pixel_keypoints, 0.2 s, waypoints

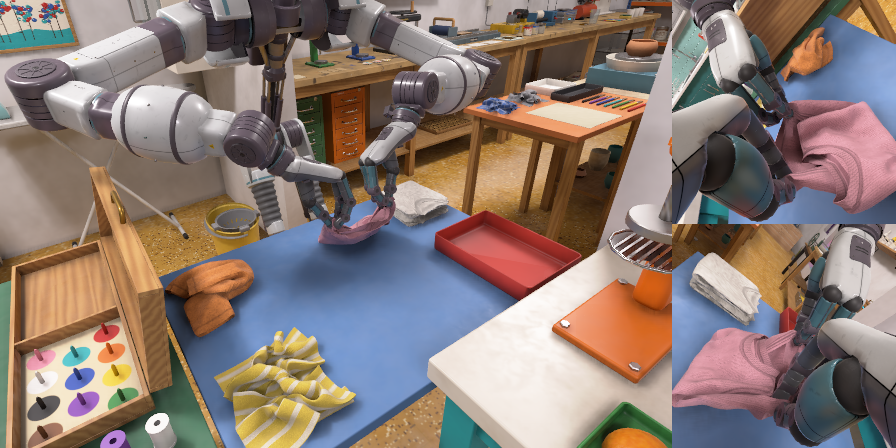R -9 -9 910, 24 89 38, 92 -34 20, 0, tips 21 54 151, 29 71 155, 6 67 152. L 116 -58 948, 19 94 28, 80 -31 51, 0, tips 22 -53 151, 25 -72 155, 6 -65 153. Base. Camera 585, -5 -86 -51

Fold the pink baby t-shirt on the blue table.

R476401490487483483495478484t504526488i500476490m501493497 L538372497550449493543453492t504471486i504525490m501507497 B500500500
